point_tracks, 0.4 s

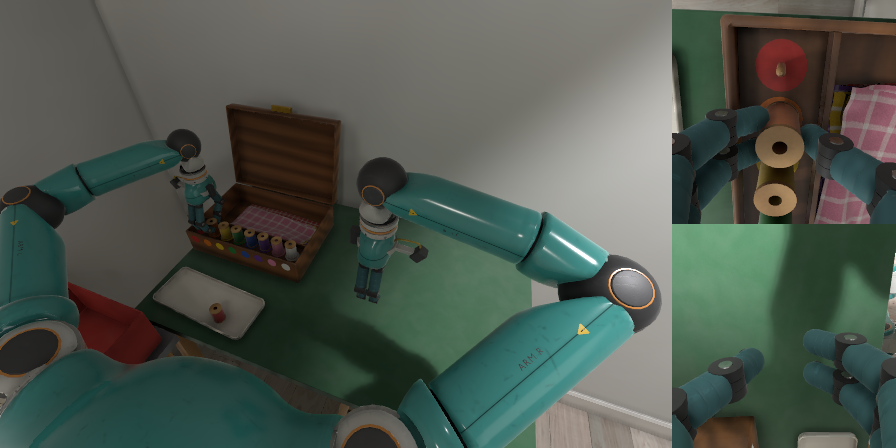R 72 114 637, 3 74 68, -38 63 -67, 24, tips 0 -21 146, 12 20 146, -12 20 147. L -335 -4 911, 2 73 68, 38 -63 67, 18, tips 0 17 145, 12 -17 146, -12 -18 146. Base. Camera 1479, -3 -73 -68
0: (376.4, 238.4, 0.555)
1: (376.3, 274.4, 0.652)
2: (369.2, 292.1, 0.622)
3: (0.000, -0.021, 0.146)
4: (0.012, 0.020, 0.146)
5: (-0.012, 0.020, 0.147)
10: (198.3, 185.7, 0.830)
11: (215.8, 217.2, 0.924)
12: (207.1, 226.0, 0.899)
13: (0.000, 0.017, 0.145)
14: (0.012, -0.017, 0.146)
15: (-0.012, -0.018, 0.146)
base: (0.000, 0.000, 0.000)

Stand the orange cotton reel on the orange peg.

0: (376.4, 238.4, 0.555)
1: (376.3, 274.5, 0.651)
2: (369.2, 292.0, 0.622)
4: (0.012, 0.020, 0.147)
10: (198.3, 185.8, 0.830)
11: (216.3, 216.9, 0.925)
12: (206.7, 226.5, 0.898)
13: (0.000, 0.020, 0.145)
14: (0.012, -0.019, 0.146)
15: (-0.012, -0.020, 0.146)
